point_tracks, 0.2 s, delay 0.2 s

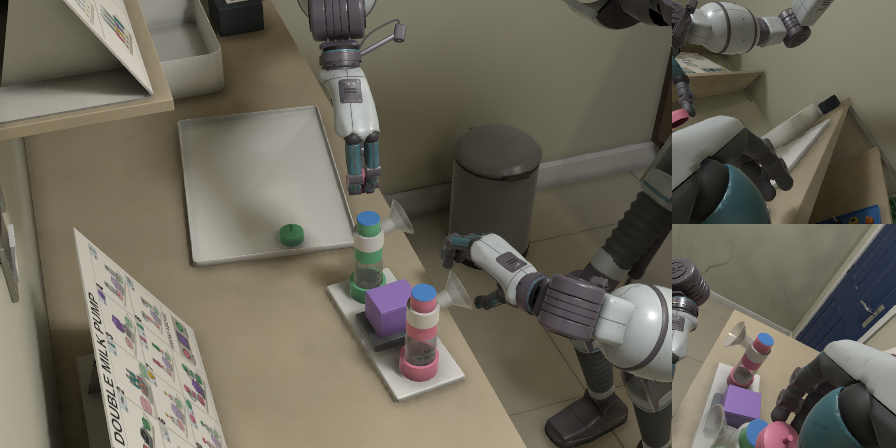R 37 -80 1627, 2 78 62, 9 62 -78, 35, tips 22 30 153, 34 85 154, 8 85 154. L 224 93 1726, -35 35 87, 53 84 -12, 62, tips 22 -16 153, 34 -99 155, 9 -99 155. Base. Camera 1213, -1 -77 -64
0: (358.1, 108.2, 1.552)
1: (356.7, 162.7, 1.648)
2: (360.3, 182.6, 1.606)
3: (0.022, 0.030, 0.153)
4: (0.034, 0.085, 0.154)
5: (0.008, 0.085, 0.154)
10: (503.2, 255.5, 1.622)
11: (481.2, 299.0, 1.721)
12: (454.7, 257.6, 1.731)
13: (0.022, -0.016, 0.153)
14: (0.034, -0.099, 0.155)
15: (0.009, -0.099, 0.155)
base: (0.000, 0.000, 0.000)

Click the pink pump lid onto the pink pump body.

0: (386.3, 120.7, 1.461)
1: (383.7, 180.8, 1.551)
2: (387.0, 196.2, 1.520)
3: (0.024, 0.061, 0.143)
4: (0.032, 0.071, 0.151)
5: (0.009, 0.069, 0.149)
10: (503.4, 255.8, 1.622)
11: (481.3, 299.2, 1.721)
12: (454.9, 257.8, 1.731)
15: (0.009, -0.100, 0.155)
